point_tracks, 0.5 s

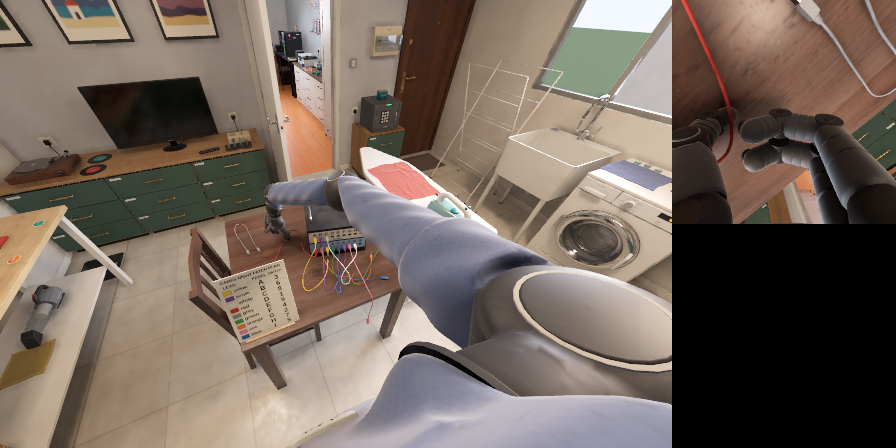R -339 43 1309, -21 47 86, -87 -50 5, 26, tips 0 -74 175, 15 -25 119, -15 -25 119. Base. Camera 1738, 0 -72 -69
0: (273.7, 220.5, 1.206)
1: (277.4, 232.9, 1.308)
2: (270.4, 228.8, 1.310)
3: (0.000, -0.074, 0.175)
4: (0.015, -0.025, 0.119)
5: (-0.015, -0.025, 0.119)
base: (0.000, 0.000, 0.000)

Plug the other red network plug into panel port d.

0: (273.0, 214.6, 1.161)
1: (277.1, 228.1, 1.262)
2: (269.7, 223.8, 1.265)
3: (0.000, -0.075, 0.176)
base: (0.000, 0.000, 0.001)
